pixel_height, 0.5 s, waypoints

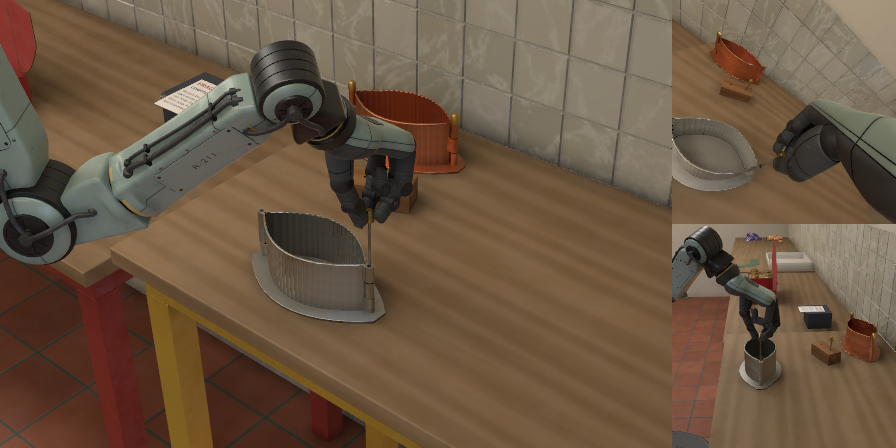R 14 760 1144, 3 100 0, 73 -2 68, 4, tips 19 43 148, 31 66 150, 8 66 149, -13 48 72. Camera 928, -2 56 83, 100 3 0

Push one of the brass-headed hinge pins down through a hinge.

R368218154501500500496t500505499i499497499m500498499r500500500
